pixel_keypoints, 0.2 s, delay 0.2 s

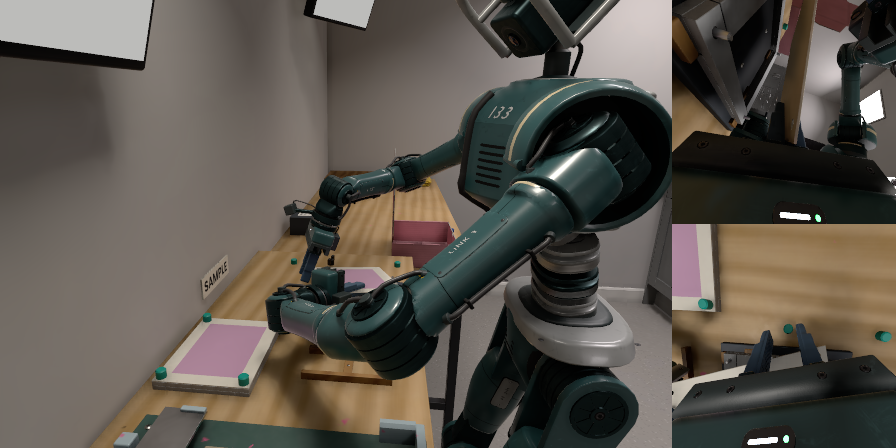R -72 116 1038, -35 91 22, -14 -28 95, 33. L 46 135 917, 64 -8 76, 3 -99 -13, 2. Base. Camera 482, 0 -96 -28

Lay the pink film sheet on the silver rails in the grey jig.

R486503500 L476605523520585512520596511
